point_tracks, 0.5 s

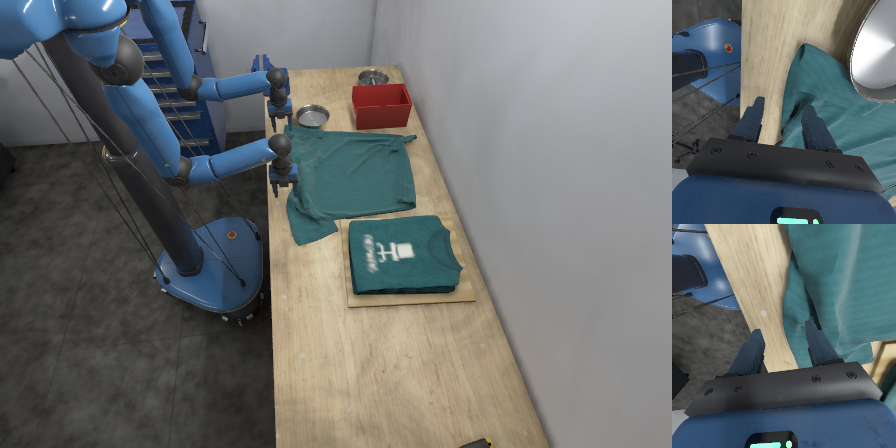R -180 -114 1355, -3 58 81, 99 -6 8, 58. L -221 -398 1559, -1 60 80, 99 -13 11, 53. Base. Camera 1991, 3 -58 -81
0: (281.9, 168.0, 1.258)
1: (274.0, 192.0, 1.352)
2: (295.7, 190.7, 1.358)
10: (278.3, 101.8, 1.463)
11: (290.4, 125.8, 1.563)
12: (272.7, 127.6, 1.555)
base: (0.000, 0.000, 0.000)

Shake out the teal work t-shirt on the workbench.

0: (282.4, 167.8, 1.265)
1: (274.5, 192.0, 1.359)
2: (296.1, 190.2, 1.366)
10: (278.6, 103.0, 1.467)
11: (290.1, 126.8, 1.568)
12: (272.4, 127.9, 1.560)
base: (0.000, 0.000, -0.001)
